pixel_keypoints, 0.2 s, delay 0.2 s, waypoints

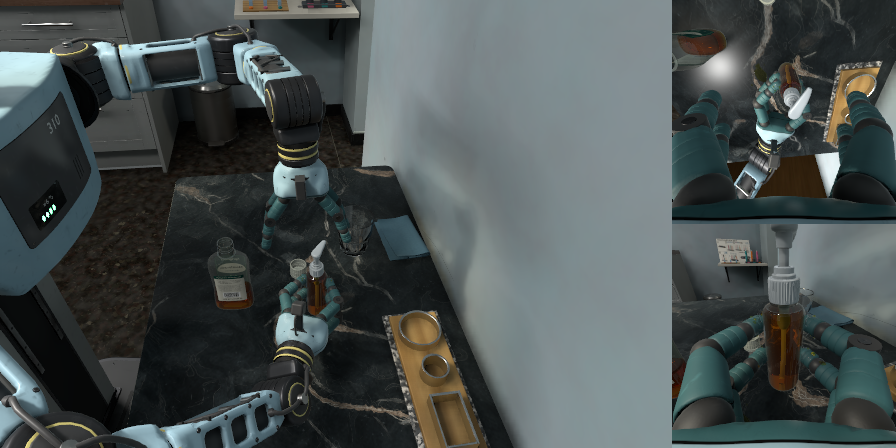R -35 118 807, 20 -61 77, 98 13 -15, 29, tips 19 -23 131, 19 23 130, -19 22 130, -19 -23 131. L -49 13 745, 4 82 57, 100 -7 3, 112, tips 19 66 131, 19 -66 131, -19 -66 131, -19 66 132. Base. Camera 717, 3 -76 -65

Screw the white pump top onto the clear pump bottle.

R425688480466612469481627458t500530486i501457474m501458475r501544472 L447397559486469591439523481t500500500i500500499m500500500r500500500 B500500500
